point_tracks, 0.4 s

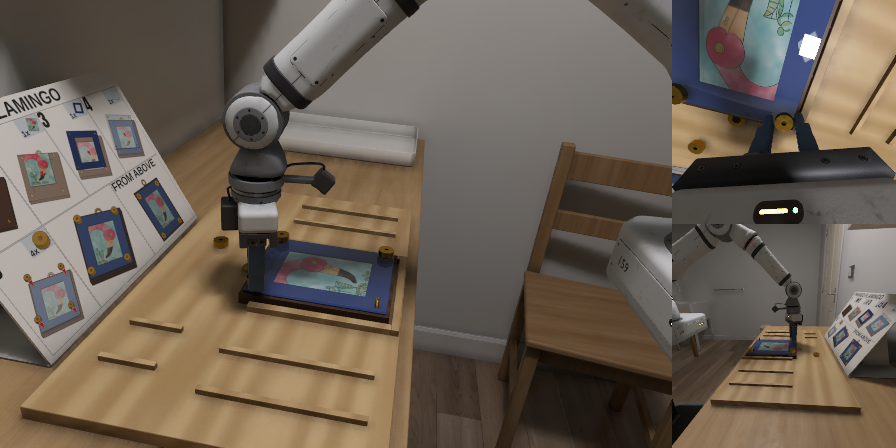R -112 71 720, -8 89 44, 19 45 -87, 28. Camera 444, 8 -90 -44
0: (255.4, 194.5, 0.667)
1: (253.7, 264.9, 0.741)
2: (255.6, 283.1, 0.699)

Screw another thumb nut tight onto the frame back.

0: (255.9, 194.7, 0.668)
1: (239.9, 267.5, 0.732)
2: (270.5, 280.4, 0.709)
